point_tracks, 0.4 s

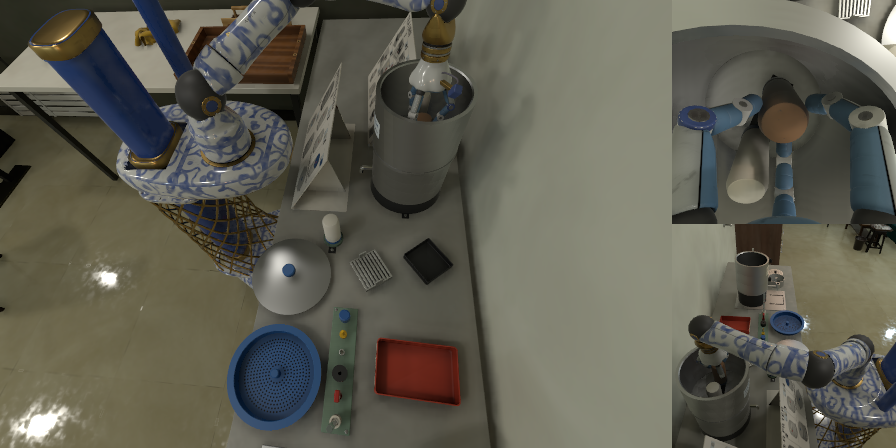R 216 -258 749, 4 64 77, -99 -9 13, 49, tips 0 -32 147, 28 16 147, -28 16 147. Camera 1593, -7 -48 -87
0: (430.8, 70.5, 0.657)
1: (435.1, 120.6, 0.745)
2: (407.1, 119.3, 0.754)
3: (0.000, -0.032, 0.147)
4: (0.028, 0.016, 0.147)
5: (-0.028, 0.016, 0.147)

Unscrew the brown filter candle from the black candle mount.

0: (430.6, 73.7, 0.662)
1: (430.5, 121.3, 0.755)
2: (410.8, 122.5, 0.755)
3: (0.000, -0.018, 0.142)
4: (0.011, 0.006, 0.140)
5: (-0.011, 0.007, 0.140)
